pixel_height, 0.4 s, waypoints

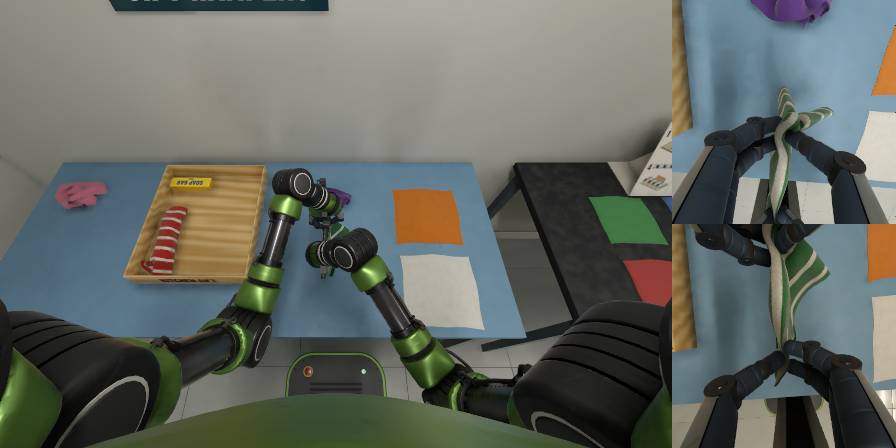R -31 747 312, 1 95 31, 100 -1 1, 0, tips 0 -7 143, 12 9 145, -12 8 145. L -31 747 429, 0 100 10, 100 0 1, 0, tips 0 8 143, 12 -9 145, -12 -9 145. Base. Head 0 60. Camera 989, 0 87 49, 100 0 0

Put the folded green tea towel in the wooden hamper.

R324257243t500506497i500494498m500495498 L325222242500500500499t500493497i500505498m500506498 B510555498 E500500
